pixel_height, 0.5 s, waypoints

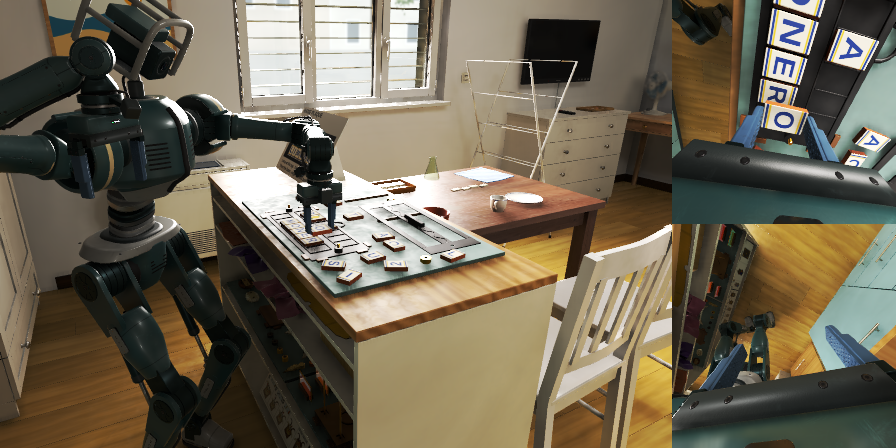R -391 225 807, 0 100 0, -37 0 -93, 110. L -45 452 1170, -1 100 1, 89 1 45, 55. Base. Camera 522, 0 36 93, 100 0 0

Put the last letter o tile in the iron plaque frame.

R115181297 L317235052499501500494 B500500500
